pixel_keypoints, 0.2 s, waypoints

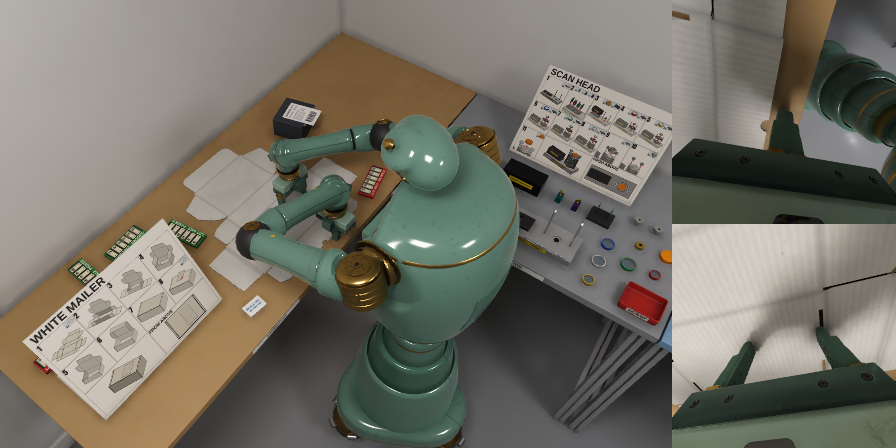R -134 -75 1824, 5 62 78, 60 -64 47, 86. L 1 36 1730, 2 61 80, 79 48 -39, 0. Base. Camera 2301, 0 -59 -81

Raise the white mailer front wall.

R453427505446483504469449506 L498482509502521509497516508 B500500500
